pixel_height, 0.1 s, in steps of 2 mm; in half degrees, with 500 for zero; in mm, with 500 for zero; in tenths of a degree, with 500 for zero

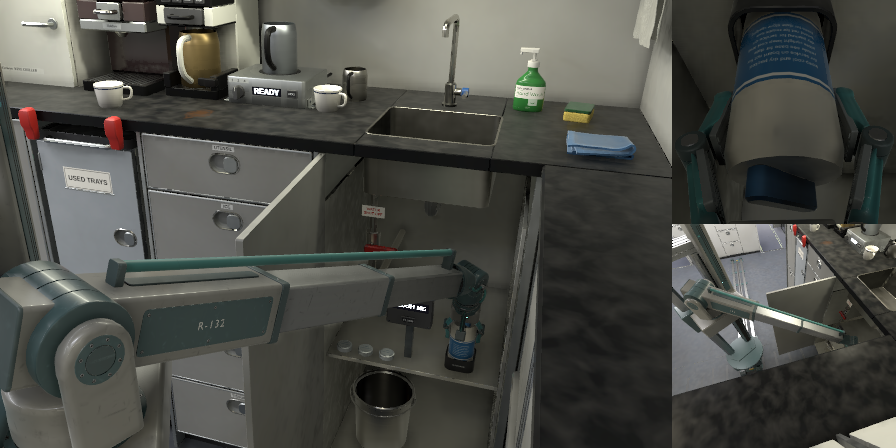R 351 944 1372, 9 94 33, -96 0 27, 65. Base. Camera 1497, 1 41 91, 100 -1 0

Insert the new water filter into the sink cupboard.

R462334275500500500515
